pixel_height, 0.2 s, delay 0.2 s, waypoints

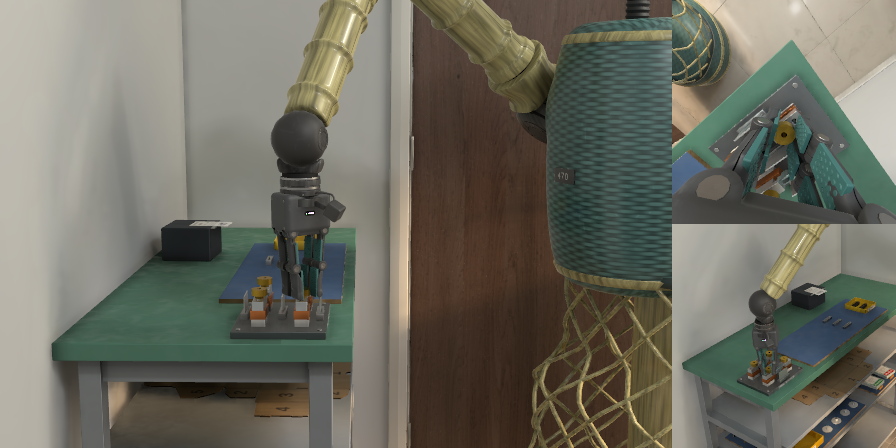R -55 320 1406, 1 100 0, -84 1 -54, 21. Camera 394, 0 16 99, 100 0 0

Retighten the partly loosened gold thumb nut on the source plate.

R301284074501542501494
